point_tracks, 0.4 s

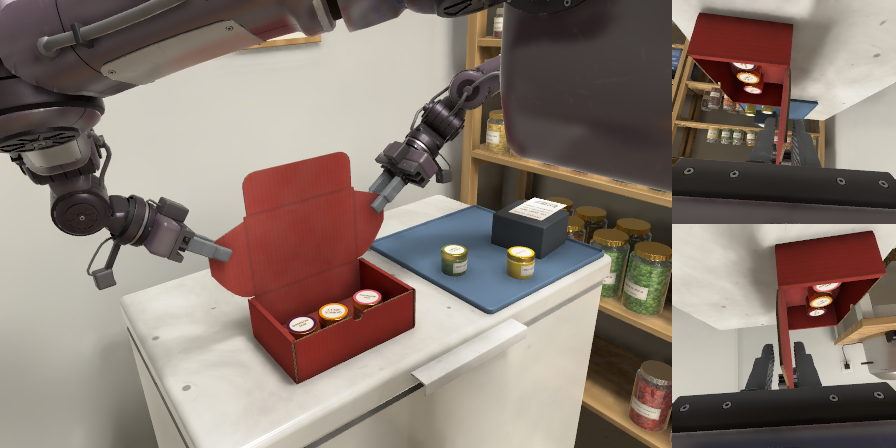R 68 -39 921, -65 75 -15, 53 30 -80, 22. L -181 41 774, 70 33 63, -56 -28 78, 19. Base. Camera 1363, -6 -92 -40
0: (412.8, 154.2, 0.938)
1: (365.4, 199.0, 0.938)
2: (378.9, 205.0, 0.904)
10: (144.3, 224.6, 0.698)
11: (213.0, 245.9, 0.789)
12: (222.7, 254.1, 0.759)
base: (0.000, 0.000, 0.000)

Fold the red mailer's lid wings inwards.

0: (412.7, 154.1, 0.938)
1: (366.3, 199.3, 0.935)
2: (377.8, 204.5, 0.906)
10: (144.7, 224.3, 0.699)
11: (213.7, 246.2, 0.788)
12: (222.2, 253.5, 0.761)
